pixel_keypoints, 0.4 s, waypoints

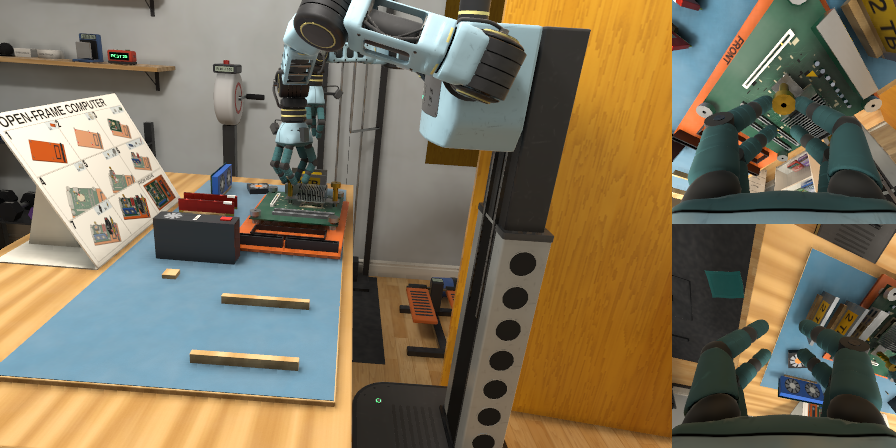R -75 -265 1348, -6 94 34, 31 35 -89, 30, tips 19 -23 131, 19 23 131, -19 23 131, -19 -23 131. L -99 -111 1120, -1 96 29, 76 -19 63, 20, tips 18 18 131, 19 -18 131, -19 -15 130, -19 15 130. Base. Camera 396, 6 -93 -35

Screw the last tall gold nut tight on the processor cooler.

R475299500t500500500i500500499m500500500r500500500 L454355499455431483447429512t500492497i500514495m500510496r500489496 B500500500
